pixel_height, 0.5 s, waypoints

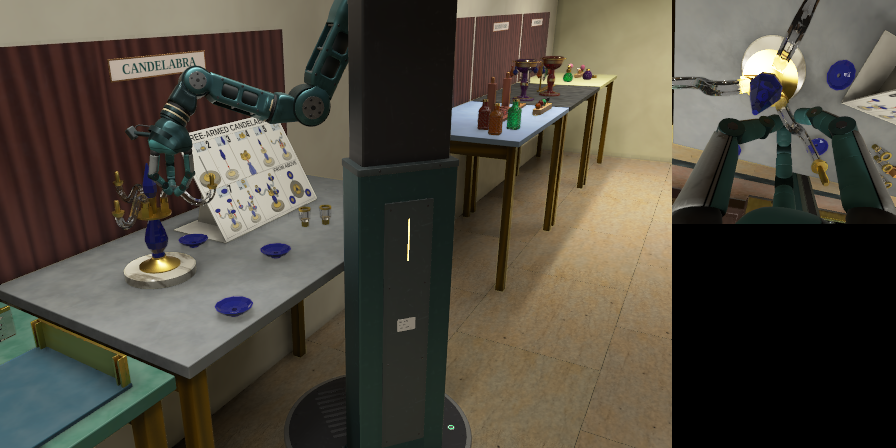R -377 378 1270, -8 100 6, 65 1 76, 12, tips 0 -10 150, 20 11 154, -9 5 153. Base. Camera 587, -1 35 94, 100 2 0

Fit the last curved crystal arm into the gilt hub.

R172173247500492499541t500475502i514509499m478513499 B500500500
